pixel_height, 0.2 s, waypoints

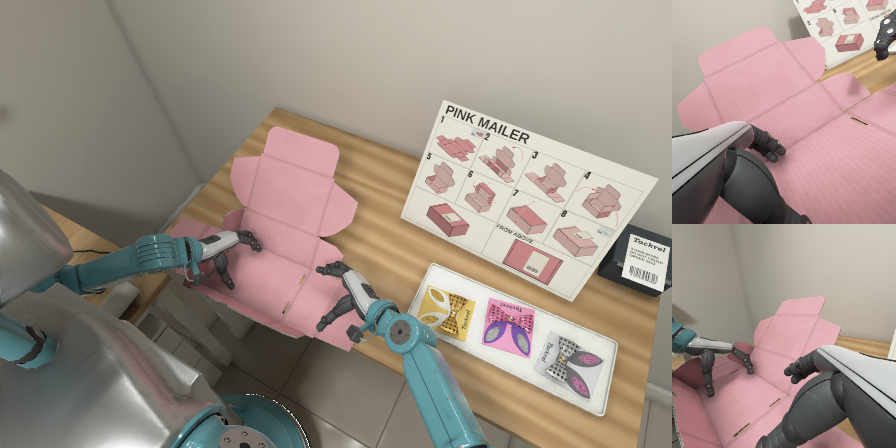R -73 785 339, -77 63 8, 1 -11 99, 96, tips 15 -12 123, 21 106 124, 4 106 126. L -267 855 455, 29 95 -10, -48 5 -87, 92, tips 16 7 124, 21 -99 125, 4 -100 125. Base. Camera 873, -5 83 55, 100 6 0

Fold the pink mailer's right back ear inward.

R330297078495510516500t500501501i500500500 L244266008500500500499t500500500m500500500 B500500500
